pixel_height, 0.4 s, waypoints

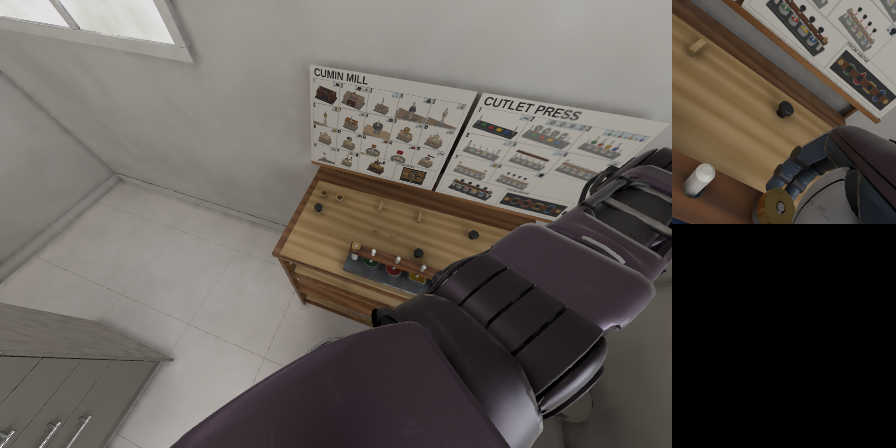R 393 642 211, 0 100 0, 58 0 82, 22, tips 12 20 105, 21 54 106, 5 55 106, -9 36 47, -18 35 43. Base. Head -30 57. Camera 765, 0 84 54, 100 0 0

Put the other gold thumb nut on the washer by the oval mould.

R471281123500473499516t500494499i499511499m500510499r500500503l501498503 B500500500
